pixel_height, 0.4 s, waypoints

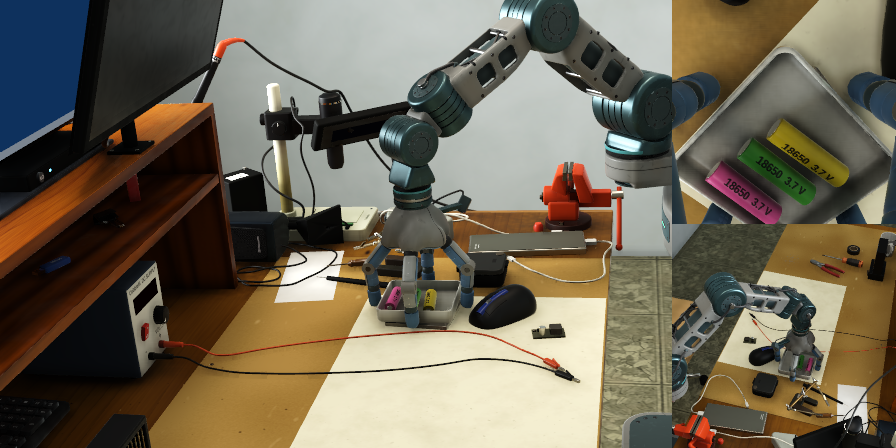R 64 736 1639, 0 100 0, -25 0 -97, 128, tips 0 -73 158, 73 0 158, 0 74 158, -73 0 158. Camera 760, -3 34 94, 100 10 0

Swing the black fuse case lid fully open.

R417276059501495501507t500496500i504500500m500504500r496500500
